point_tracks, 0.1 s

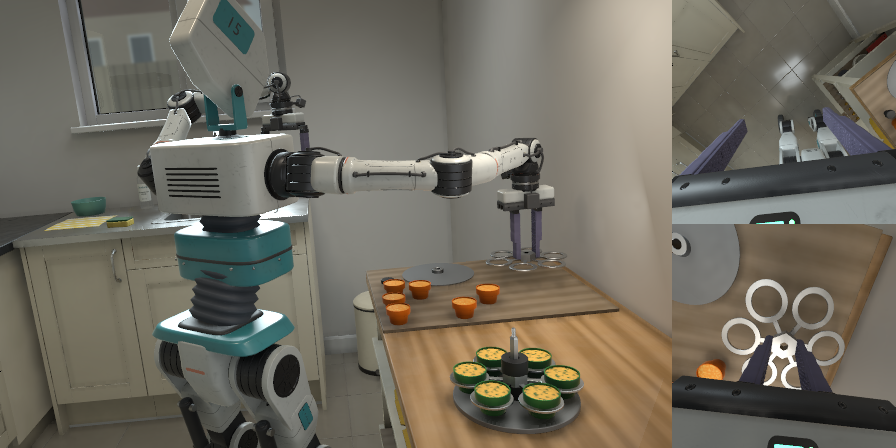R 481 73 1453, 9 97 22, 99 -11 9, 38. L -148 -171 1775, 8 97 22, 84 5 -54, 128. Base. Camera 1373, -8 -97 -22
0: (524.7, 205.4, 1.427)
1: (514.3, 253.2, 1.450)
2: (536.3, 250.6, 1.455)
10: (283.1, 128.4, 1.749)
11: (306.7, 167.4, 1.735)
12: (268.5, 167.7, 1.815)
base: (0.000, 0.000, 0.000)

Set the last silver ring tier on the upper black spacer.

0: (528.9, 200.7, 1.372)
1: (519.5, 250.4, 1.395)
2: (539.7, 247.7, 1.401)
10: (282.9, 128.4, 1.749)
11: (306.5, 167.5, 1.735)
12: (268.3, 167.7, 1.815)
